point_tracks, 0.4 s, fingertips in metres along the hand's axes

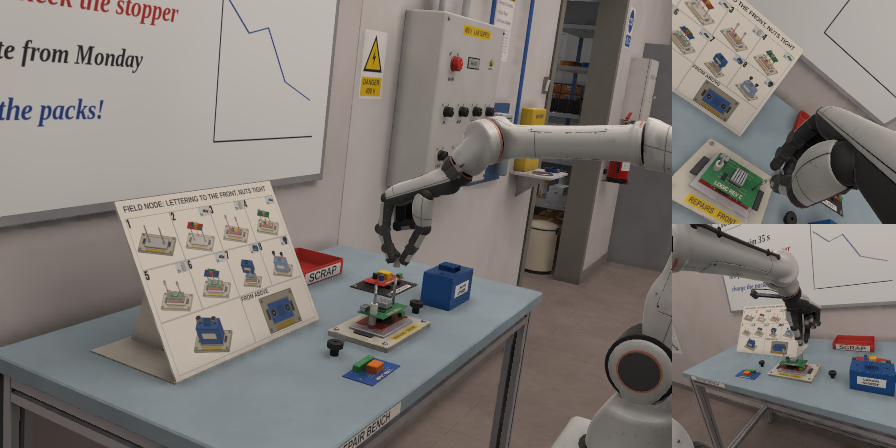R 127 61 1525, -15 96 24, -85 -25 47, 3, tips 21 53 177, 34 77 178, 9 78 178, -14 59 84, -31 57 76. Base. Camera 513, 10 -97 -21
0: (408.1, 195.5, 1.496)
1: (403.1, 254.6, 1.519)
2: (392.8, 251.5, 1.530)
3 thumb: (0.021, 0.053, 0.177)
4 index: (0.034, 0.077, 0.178)
5 middle: (0.009, 0.078, 0.178)
6 ring: (-0.014, 0.059, 0.084)
7 little: (-0.031, 0.057, 0.076)
base: (0.000, 0.000, 0.000)

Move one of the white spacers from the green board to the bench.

0: (398.5, 204.1, 1.563)
1: (393.3, 260.5, 1.586)
2: (384.9, 258.0, 1.596)
3 thumb: (0.022, 0.058, 0.176)
4 index: (0.033, 0.074, 0.177)
5 middle: (0.009, 0.076, 0.178)
7 little: (-0.030, 0.057, 0.076)
